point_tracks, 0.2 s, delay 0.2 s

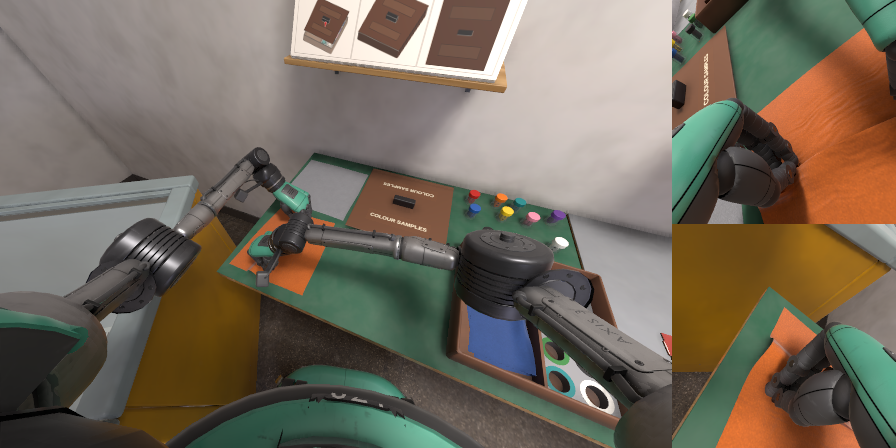R -179 117 609, 0 62 78, -92 -31 24, 0, tips 14 45 123, 23 46 124, 5 48 125, -12 47 122, -28 49 109. L -116 -2 704, 3 63 78, -93 -27 25, 0, tips 15 -46 121, 20 -54 125, 4 -47 124, -13 -48 122, -27 -49 109. Base. Head 8 46. Camera 561, -1 -62 -78
0: (257.1, 241.5, 0.515)
1: (272.2, 267.4, 0.607)
2: (266.0, 264.8, 0.611)
3: (0.014, 0.045, 0.123)
4: (0.023, 0.046, 0.124)
5: (0.005, 0.048, 0.125)
6: (-0.012, 0.047, 0.122)
7: (-0.028, 0.049, 0.109)
10: (291.2, 194.4, 0.611)
11: (295.2, 221.4, 0.707)
12: (300.8, 223.1, 0.702)
13: (0.015, -0.046, 0.121)
14: (0.020, -0.054, 0.125)
15: (0.004, -0.047, 0.124)
16: (-0.013, -0.048, 0.122)
17: (-0.027, -0.049, 0.109)
base: (0.000, 0.000, 0.000)
head: (0.140, 0.803)

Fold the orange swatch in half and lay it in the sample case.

0: (256.6, 238.6, 0.509)
1: (271.9, 265.2, 0.601)
2: (265.6, 262.6, 0.606)
3: (0.017, 0.063, 0.116)
4: (0.020, 0.036, 0.120)
5: (0.005, 0.043, 0.122)
10: (291.3, 194.3, 0.610)
11: (295.1, 221.3, 0.706)
12: (300.8, 223.0, 0.701)
13: (0.017, -0.055, 0.117)
14: (0.020, -0.044, 0.121)
15: (0.004, -0.045, 0.123)
16: (-0.013, -0.047, 0.122)
head: (0.141, 0.803)
